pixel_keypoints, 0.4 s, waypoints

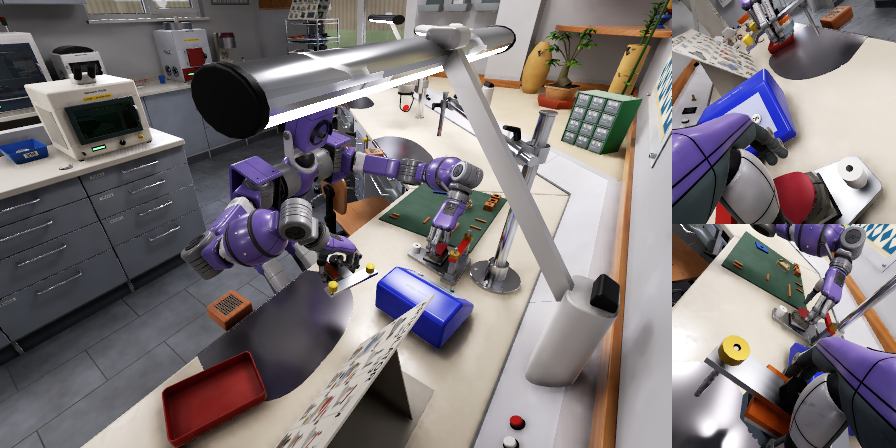R 4 123 834, 3 86 50, 85 -29 44, 59, tips 15 10 124, 24 82 125, 6 86 125, -10 43 56. L 318 58 1021, 2 84 54, 61 -44 66, 81, tips 15 1 124, 24 -95 126, 7 -95 125, -10 -40 67. Base. Camera 690, -2 -84 -54

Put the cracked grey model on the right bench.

R499510498489577503511563495t503538491i497480497m500481496r500500500 L604489516605527511592547519t500495500i500503499m500505500r500500500 B500500500
